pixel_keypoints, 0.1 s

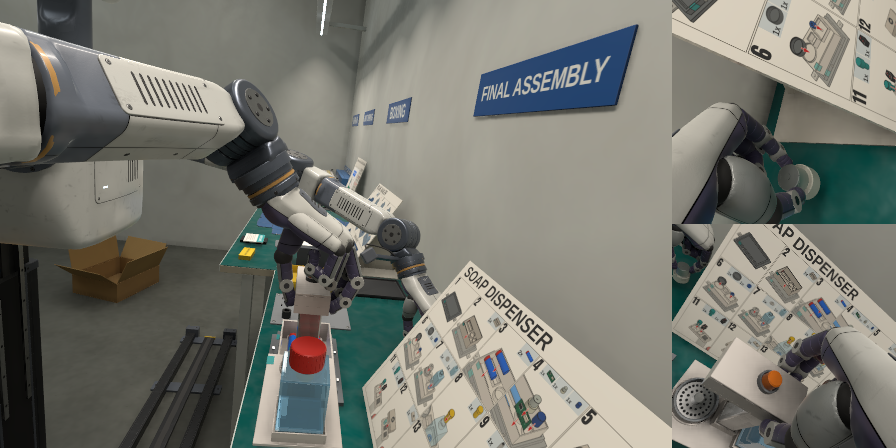R -29 90 482, -12 97 23, 99 10 9, 36, tips 15 21 124, 24 72 125, 6 72 125, -10 43 56, -22 42 51. L 160 238 760, -12 97 22, -62 -25 74, 9, tips 15 -29 124, 16 -62 125, 7 -44 64, -10 -41 57, -21 -40 52. Base. Camera 447, 12 -97 -22

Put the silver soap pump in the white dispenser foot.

R487465500459605501492609498t503530490i498485496m499486495r500500500l500500500 L591595500577677495585685504t501483495i502516494m500499500r500499499l500499499 B500500500
